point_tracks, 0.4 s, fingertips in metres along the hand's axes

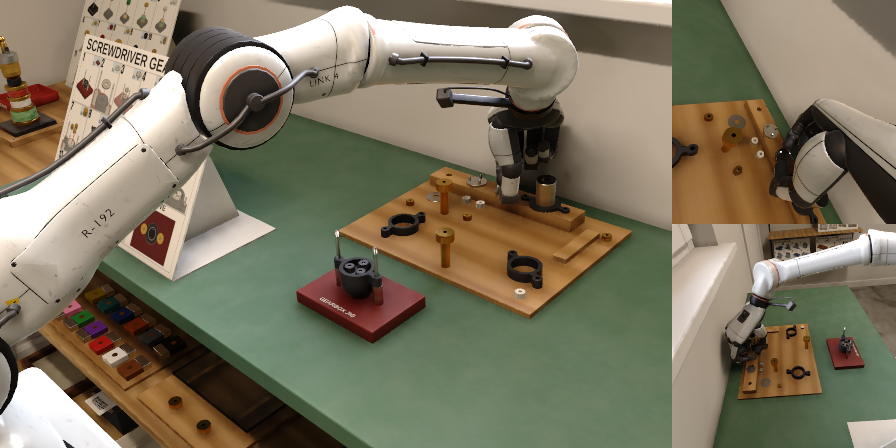R 264 -48 1154, 8 87 49, 14 -50 85, 12, tips 24 41 155, 25 88 157, 9 62 105, -14 57 94, -30 55 84. Base. Camera 566, -8 -87 -49
0: (507.5, 120.0, 1.095)
1: (505.0, 196.8, 1.140)
2: (503.9, 187.3, 1.167)
3 thumb: (0.024, 0.041, 0.155)
4 index: (0.025, 0.088, 0.157)
5 middle: (0.009, 0.062, 0.105)
6 ring: (-0.014, 0.057, 0.094)
7 little: (-0.030, 0.055, 0.084)
base: (0.000, 0.000, 0.000)

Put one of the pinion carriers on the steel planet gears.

0: (507.5, 116.3, 1.092)
1: (504.8, 191.7, 1.142)
2: (504.1, 185.7, 1.160)
3 thumb: (0.025, 0.046, 0.153)
4 index: (0.025, 0.084, 0.155)
5 middle: (0.009, 0.062, 0.096)
6 ring: (-0.014, 0.057, 0.086)
7 little: (-0.029, 0.057, 0.078)
